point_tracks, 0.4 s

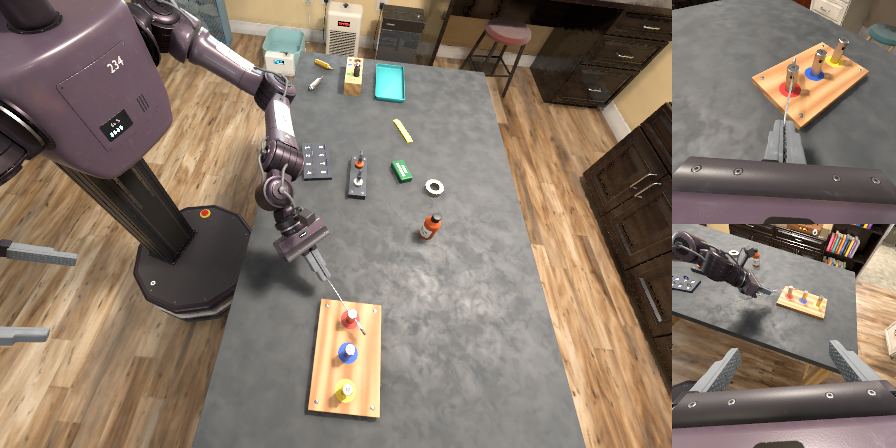R -392 96 416, 79 23 57, 27 71 -66, 110. L -29 113 678, 48 85 23, -76 53 -38, 1. Camera 703, 6 -51 -86
0: (-86.0, 282.2, 0.348)
1: (66.6, 255.7, 0.459)
2: (33.3, 337.2, 0.373)
10: (294.9, 228.4, 0.651)
11: (318.5, 276.1, 0.674)
12: (325.9, 270.4, 0.682)

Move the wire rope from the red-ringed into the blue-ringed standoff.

0: (-86.1, 282.9, 0.348)
1: (66.6, 256.4, 0.459)
2: (33.1, 338.0, 0.373)
10: (283.6, 212.7, 0.663)
11: (307.3, 259.9, 0.687)
12: (314.3, 254.8, 0.694)
